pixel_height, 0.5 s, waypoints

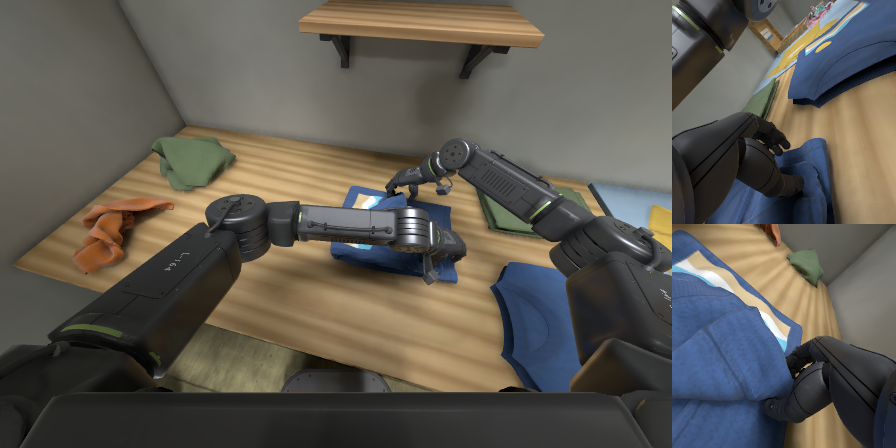R 188 481 465, 0 100 0, -90 0 44, 35, tips 13 15 105, 17 64 105, 4 63 105, -11 64 102, -23 65 91. L 257 477 258, 19 98 5, -94 19 -27, 35, tips 13 -16 105, 18 -63 105, 3 -64 105, -10 -63 102, -23 -65 92. Base. Head 0 52. Camera 519, 0 79 61, 100 0 0

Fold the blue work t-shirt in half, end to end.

R414200036t500500500i500501500m500500500r500500500l500500501 L475268051507505474501t500500500i500500500m500500500r500500500l500500500 B500500500
